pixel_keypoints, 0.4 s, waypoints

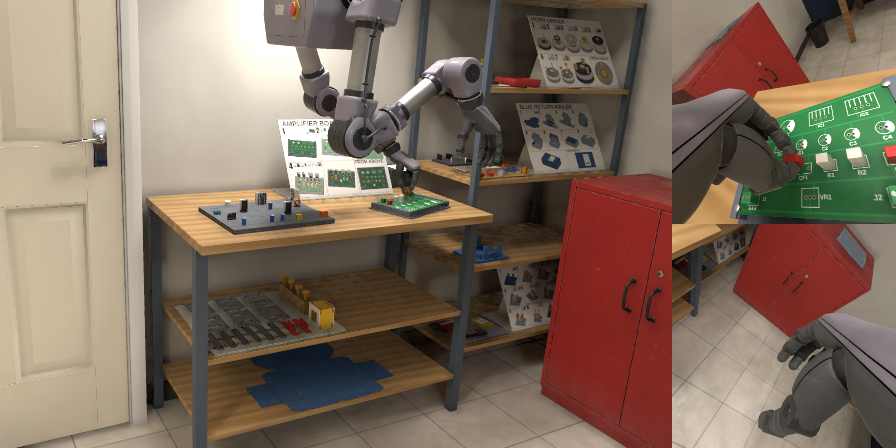R 346 -166 1692, -21 97 12, 83 11 54, 60, tips 15 9 125, 24 84 126, 5 84 125, -14 85 122, -36 84 110. L 250 -119 2322, 0 97 24, -96 -7 28, 0, tips 15 -37 124, 21 -55 125, 5 -45 63, -12 -43 56, -28 -41 51. Base. Camera 564, 6 -96 -27

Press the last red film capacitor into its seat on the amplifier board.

R645332501621398499646405502t500500500i500500500m500499500r500501500l500500500 L571402502567452502573452502t505481493i498519491r500500500l500500500 B500500500
